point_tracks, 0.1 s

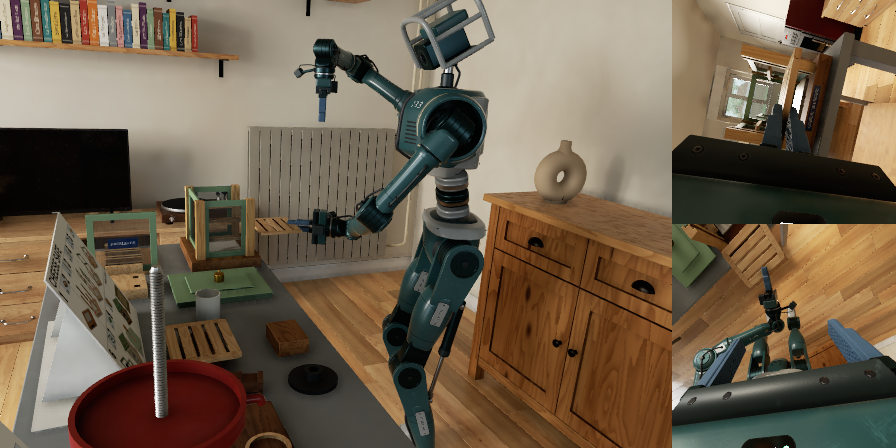R -45 -350 1721, -6 96 27, -1 -27 96, 110. L -150 2 1769, -100 -8 4, -6 96 27, 8. Base. Camera 593, 6 -96 -27
0: (323.0, 77.2, 1.688)
1: (320.8, 117.0, 1.658)
2: (321.4, 113.9, 1.783)
10: (325.8, 226.3, 1.764)
11: (289.9, 227.6, 1.772)
12: (290.2, 219.7, 1.765)
base: (0.000, 0.000, 0.000)

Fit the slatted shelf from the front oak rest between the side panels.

0: (323.0, 77.3, 1.688)
1: (320.9, 117.1, 1.658)
2: (321.5, 114.0, 1.783)
10: (323.3, 224.4, 1.784)
11: (287.9, 224.6, 1.792)
12: (288.1, 218.8, 1.787)
